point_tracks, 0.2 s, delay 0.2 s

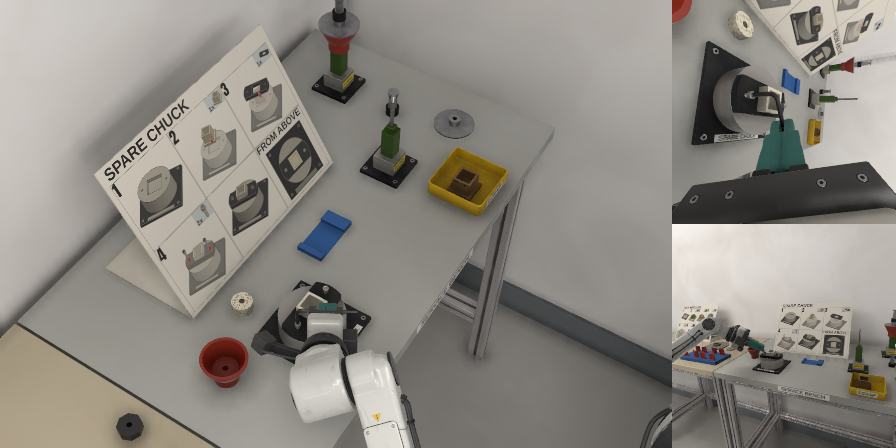R -13 136 1458, 3 -35 94, 2 -94 -35, 4. Base. Camera 1320, 0 -64 -77
0: (323.5, 350.3, 1.345)
1: (326.5, 320.2, 1.462)
2: (326.8, 305.6, 1.453)
base: (0.000, 0.000, 0.000)

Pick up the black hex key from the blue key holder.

0: (323.4, 351.1, 1.347)
1: (326.5, 319.7, 1.463)
2: (326.6, 307.7, 1.456)
